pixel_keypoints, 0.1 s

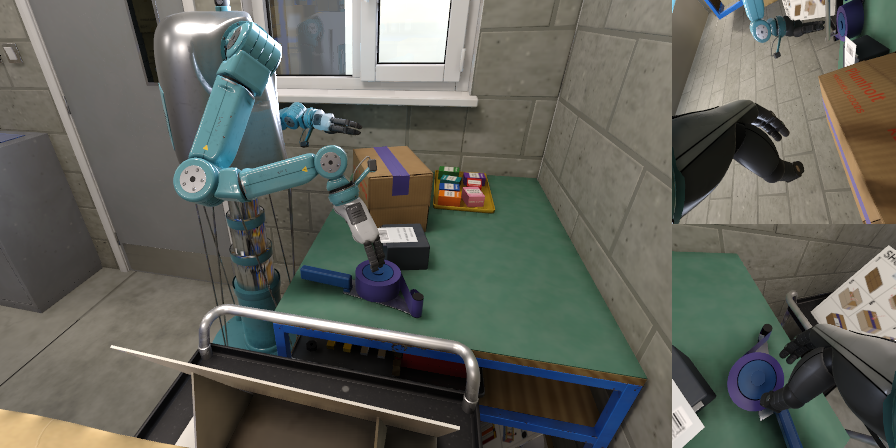R 78 62 829, 20 64 74, 32 67 -67, 62, tips 15 8 125, 21 84 126, 4 84 125. L 59 -287 1143, 97 21 12, -9 -14 99, 47, tips 16 -18 124, 21 -78 125, 4 -82 125. Base. Camera 1409, -3 -87 -49

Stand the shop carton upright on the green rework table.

R525480526529516519546546526t500504500i500497500m500497500 L481340519516359521520351514t500506500i500497500m500499501
